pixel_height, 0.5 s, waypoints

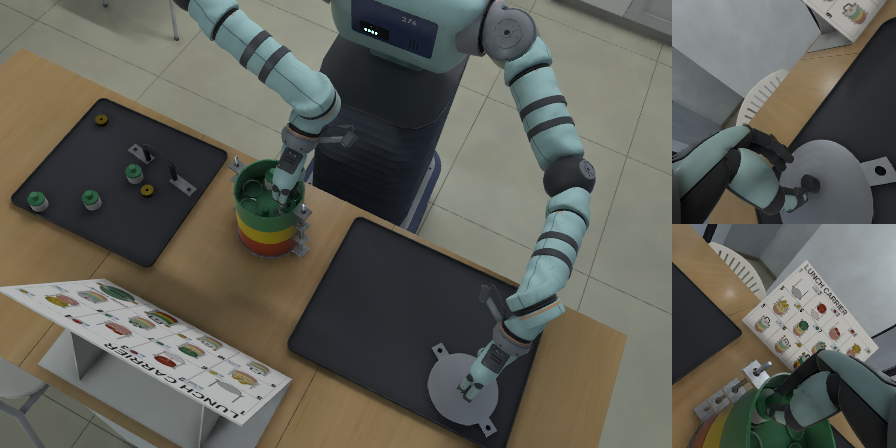R -13 962 594, -3 100 -3, -49 -4 -87, 3, tips 13 29 104, 13 50 105, 6 38 53. L 330 1062 294, 0 100 0, 56 0 83, 30, tips 13 -18 104, 20 -61 105, 5 -61 105. Base. Camera 1125, 7 87 49, 100 -8 0

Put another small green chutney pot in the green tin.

R286201156500500500502t500498500i500502500m500500500 L471378063500500500499t500500500i500501500 B500500500
